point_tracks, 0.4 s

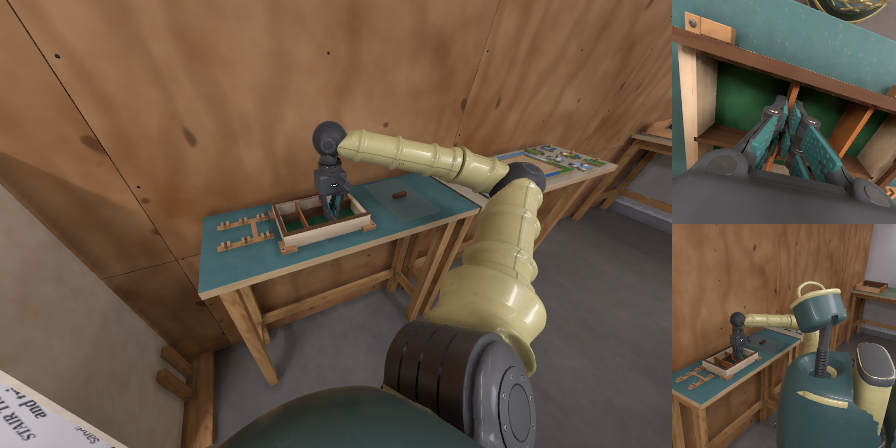R -17 -31 705, 0 78 63, -92 24 -30, 5. Camera 457, 0 -78 -62
0: (329.2, 178.8, 0.630)
1: (333.3, 212.2, 0.709)
2: (325.9, 214.0, 0.701)

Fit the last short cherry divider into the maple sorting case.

0: (329.0, 179.1, 0.631)
1: (335.1, 212.0, 0.712)
2: (323.6, 214.8, 0.700)
